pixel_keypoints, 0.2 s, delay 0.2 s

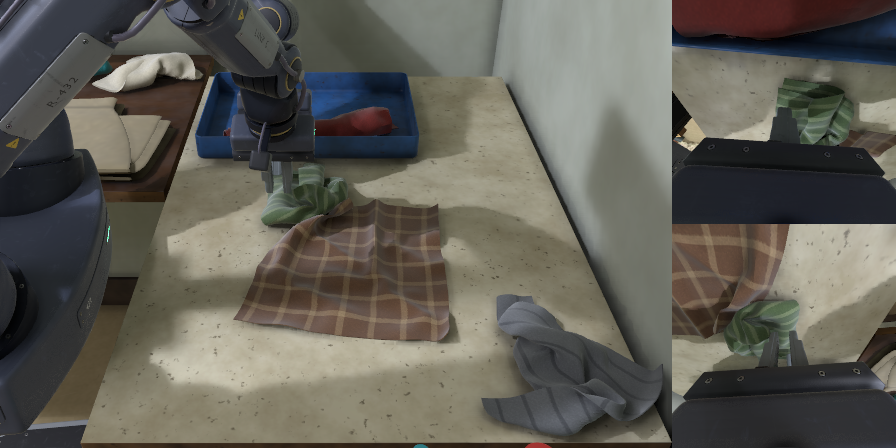R -85 -60 1024, 0 60 80, -100 -1 0, 15. L -95 -91 1102, -1 94 33, 100 1 0, 0. Base. Camera 611, 0 -81 -59

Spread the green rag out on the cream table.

R438374522452457520434457520 L439314506
